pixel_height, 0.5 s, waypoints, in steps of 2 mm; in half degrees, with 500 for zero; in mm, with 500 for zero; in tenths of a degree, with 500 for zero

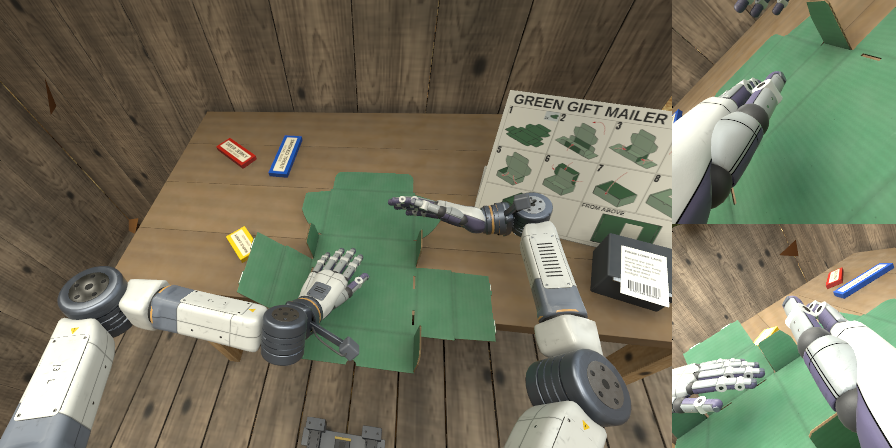R 109 619 411, -79 35 -51, -58 -17 79, 29, tips 55 104 74, 27 143 97, 5 153 102, -18 144 97, -40 123 85. L -60 700 324, 10 97 22, -40 24 -88, 30, tips 56 -104 74, 26 -144 97, 4 -153 102, -18 -145 98, -40 -123 85. Base. Camera 1533, -8 80 60, 100 10 0

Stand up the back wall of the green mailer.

R413252437500499500501t500500500i500500500m500500500r500500501l501500501 L359319402500508500501t500500500i500501500m500501501r500500501l500500501 B500500500
